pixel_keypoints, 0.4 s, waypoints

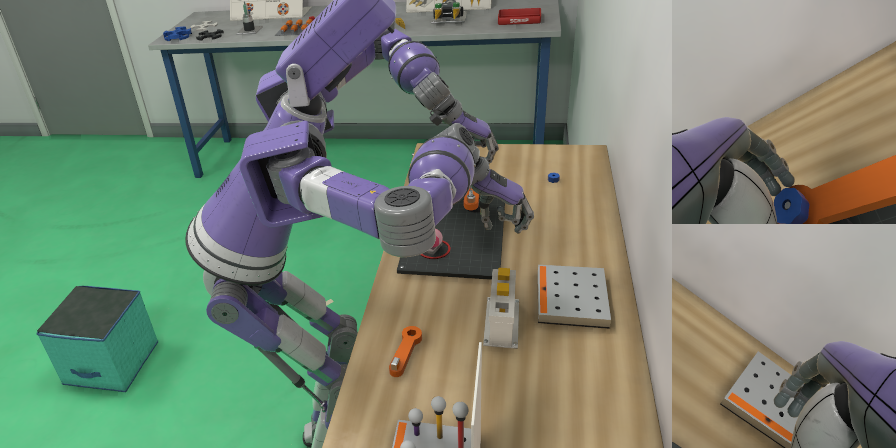R 356 1 1376, 11 83 55, 97 3 -25, 45, tips 15 17 125, 24 77 125, 6 77 126, -10 40 66. L 356 -160 1654, 11 82 56, -99 7 9, 39, tips 15 -20 124, 23 -74 126, 6 -74 125, -10 -40 66. Base. Camera 970, -12 -83 -55

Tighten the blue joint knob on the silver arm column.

R667426500651498499680500500t500500500i500500500m500499500r500500500 L638343499630415486644397513t500501500m500500500r500500500 B500500500
